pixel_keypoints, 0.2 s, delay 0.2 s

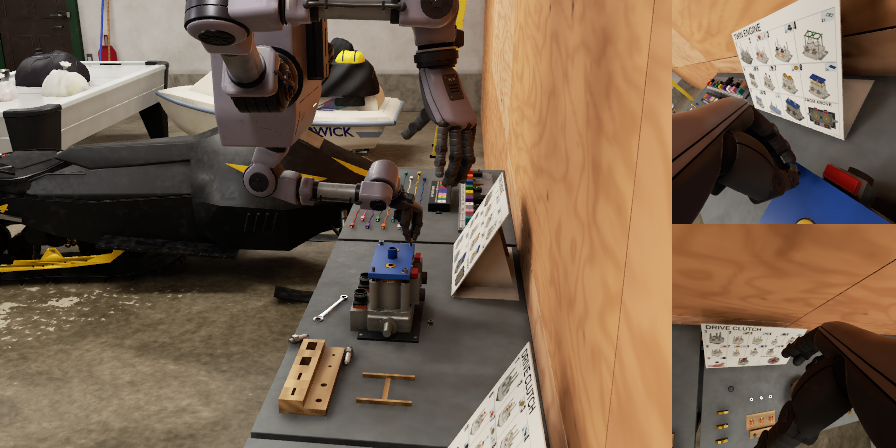R 152 -108 1198, -33 75 58, 62 63 -47, 96, tips 15 -12 123, 26 105 124, 5 106 125, -16 106 122, -40 102 103. L 207 35 2134, 3 94 33, -64 27 -72, 5, tips 15 -37 124, 21 -58 125, 5 -56 125, -12 -42 56, -28 -39 51. Base. Camera 1753, -2 -94 -33

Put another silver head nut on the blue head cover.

R628299500t500500500 L573457500571519502574517499t502487496i499508497m500506498r500500501l500500500
